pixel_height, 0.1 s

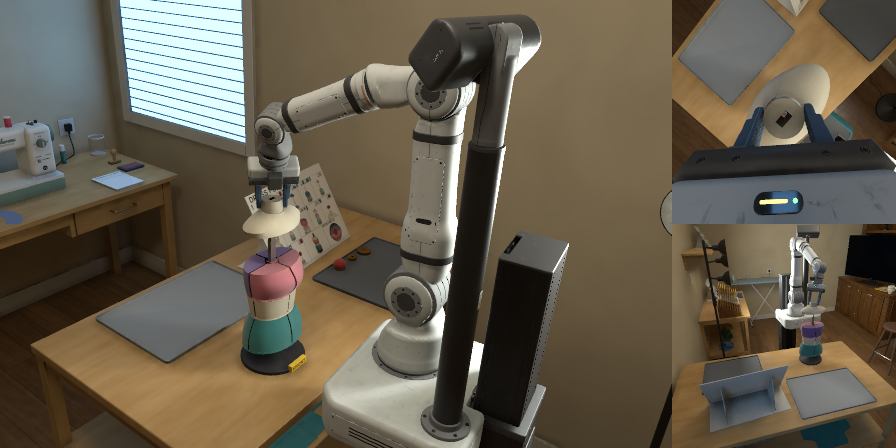R -131 536 1271, -7 93 35, 98 0 20, 50. Base. Camera 977, 2 42 91, 100 -4 0

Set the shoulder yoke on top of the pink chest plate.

R271207425500500500494 B500500500
